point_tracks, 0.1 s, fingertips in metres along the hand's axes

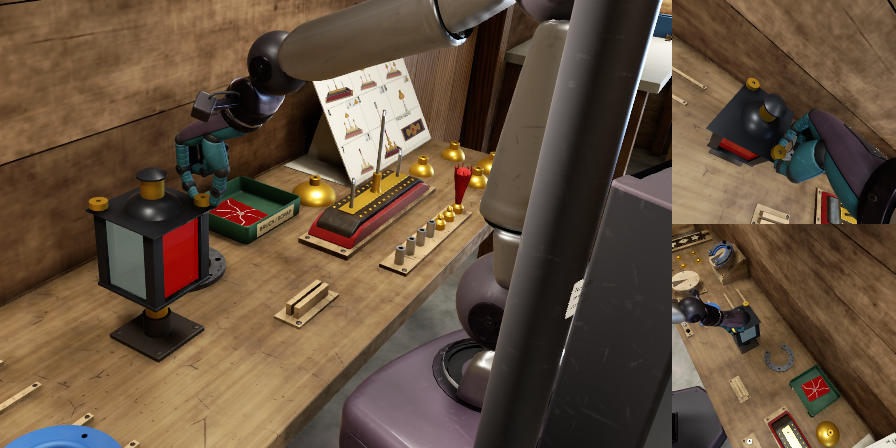R -186 -41 984, -8 88 46, -82 -32 47, 10, tips 11 29 124, 17 62 125, 7 45 70, -10 42 61, -21 40 56. Camera 665, 8 -88 -46
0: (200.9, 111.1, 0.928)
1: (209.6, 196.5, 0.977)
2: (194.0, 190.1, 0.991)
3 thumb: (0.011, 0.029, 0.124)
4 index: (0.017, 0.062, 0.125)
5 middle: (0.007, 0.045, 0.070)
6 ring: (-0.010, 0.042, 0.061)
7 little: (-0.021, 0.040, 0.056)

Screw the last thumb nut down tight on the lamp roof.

0: (200.6, 111.1, 0.928)
1: (209.1, 196.6, 0.976)
2: (193.9, 190.3, 0.990)
3 thumb: (0.015, 0.027, 0.124)
4 index: (0.015, 0.063, 0.125)
5 middle: (0.007, 0.045, 0.069)
